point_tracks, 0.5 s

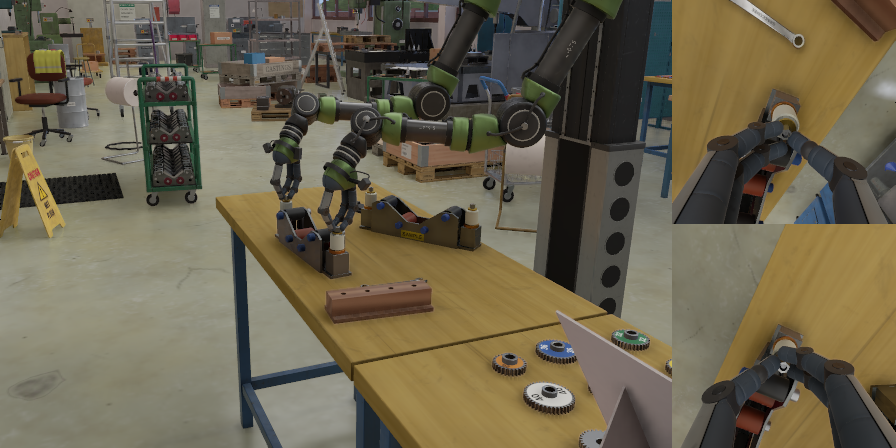R -140 -83 1814, -7 95 29, 56 -20 80, 1, tips 0 -13 146, 12 2 144, -12 9 146. L 1 0 1552, -8 95 31, -73 16 -66, 2, tips 0 13 145, 12 -9 146, -12 -3 144. Base. Camera 595, 0 -95 -30
0: (286.0, 148.9, 1.779)
1: (281.3, 193.0, 1.805)
2: (286.2, 191.7, 1.822)
3: (0.000, -0.013, 0.146)
4: (0.012, 0.002, 0.144)
5: (-0.012, 0.009, 0.146)
10: (339.4, 173.1, 1.514)
11: (331.8, 223.7, 1.545)
12: (338.6, 222.3, 1.559)
13: (0.000, 0.013, 0.145)
14: (0.012, -0.009, 0.146)
15: (-0.012, -0.003, 0.144)
base: (0.000, 0.000, 0.000)

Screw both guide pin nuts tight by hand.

0: (288.0, 148.9, 1.781)
1: (281.5, 192.4, 1.811)
2: (288.5, 192.4, 1.818)
3: (0.000, -0.003, 0.142)
5: (-0.012, 0.004, 0.144)
10: (341.3, 173.4, 1.516)
11: (331.8, 223.0, 1.552)
12: (340.3, 223.4, 1.555)
13: (0.000, 0.003, 0.141)
14: (0.012, -0.003, 0.144)
15: (-0.012, -0.002, 0.144)
